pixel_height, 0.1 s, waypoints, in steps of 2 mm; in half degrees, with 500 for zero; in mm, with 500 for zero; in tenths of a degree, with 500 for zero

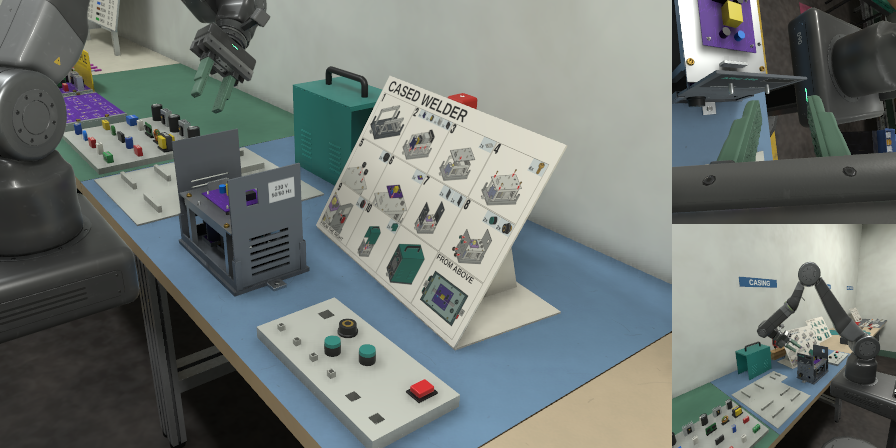R -222 303 1120, -21 60 -77, -61 -70 -37, 38. Base. Camera 1339, 0 44 90, 100 0 0

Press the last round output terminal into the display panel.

R218095526514514514500 B500500500
